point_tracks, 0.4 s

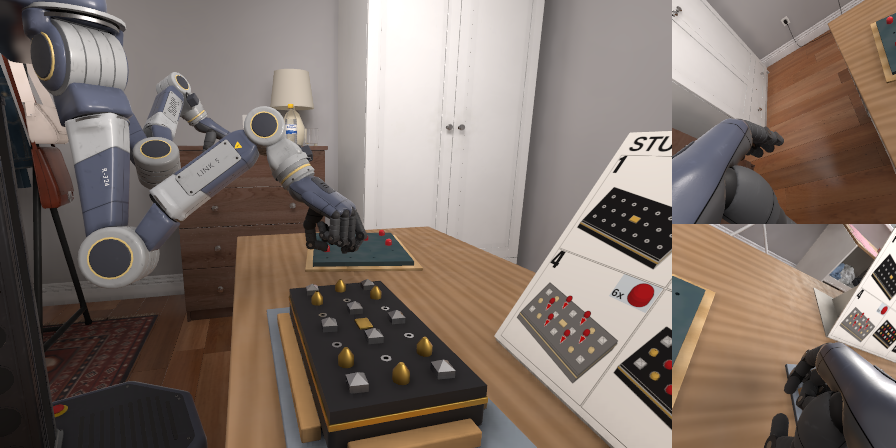R -4 53 638, 0 98 20, 95 6 -31, 12, tips 17 28 106, 17 66 108, 6 43 74, -10 40 66, -21 39 59. L -336 -175 1092, 1 98 20, -85 11 -51, 96, tips 15 12 123, 21 -106 124, 4 -106 125, -13 -107 122, -28 -104 102. Base. Camera 248, 0 -98 -21
0: (332.5, 184.1, 0.613)
1: (324.2, 252.8, 0.643)
2: (341.6, 254.5, 0.633)
3: (0.017, 0.028, 0.106)
4: (0.017, 0.066, 0.108)
5: (0.006, 0.043, 0.074)
6: (-0.010, 0.040, 0.066)
7: (-0.021, 0.039, 0.059)
10: (218.6, 121.7, 1.068)
11: (201.0, 164.2, 1.062)
12: (240.7, 163.2, 1.122)
13: (0.015, 0.012, 0.123)
14: (0.021, -0.106, 0.124)
15: (0.004, -0.106, 0.125)
16: (-0.013, -0.107, 0.122)
17: (-0.028, -0.104, 0.102)
base: (0.000, 0.000, 0.000)

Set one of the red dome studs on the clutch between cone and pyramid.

0: (328.6, 185.5, 0.712)
1: (321.4, 245.0, 0.742)
2: (336.5, 246.2, 0.733)
6: (-0.010, 0.040, 0.065)
7: (-0.021, 0.039, 0.060)
10: (218.6, 121.8, 1.068)
11: (201.1, 164.3, 1.063)
12: (240.7, 163.2, 1.122)
